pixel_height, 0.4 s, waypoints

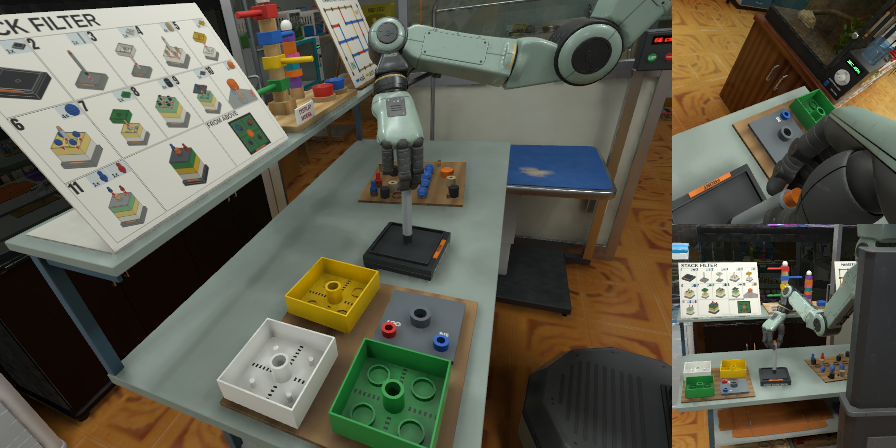R 106 308 675, 0 100 9, -2 9 -100, 12, tips 20 41 148, 30 70 150, 8 73 149, -13 48 77. Base. Camera 494, -6 50 86, 99 12 0

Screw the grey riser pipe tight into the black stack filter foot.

R406178186500534500488t501509498i499496499m500497499r500500495 B500500500
